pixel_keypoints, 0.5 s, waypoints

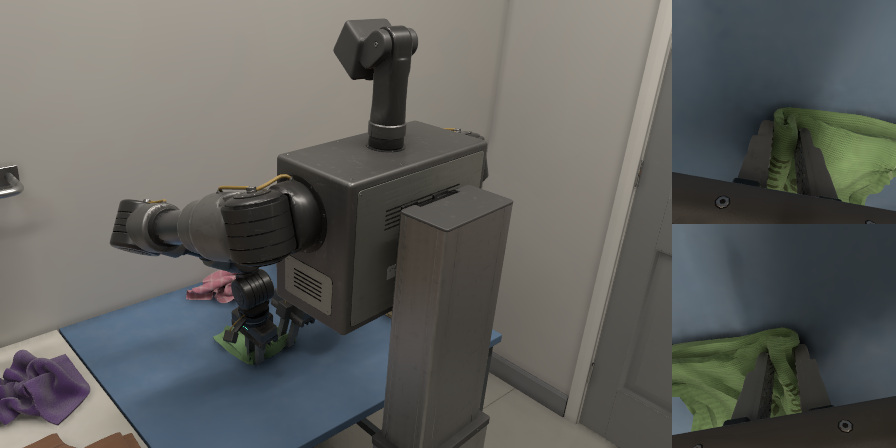R -123 283 1627, -24 89 40, 71 44 -56, 20. L -191 311 1561, -4 81 59, -72 -44 55, 20. Base. Camera 1755, 4 -91 -41

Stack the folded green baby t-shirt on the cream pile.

R458607503444663502452673505 L416639503413687502422698505 B500500500
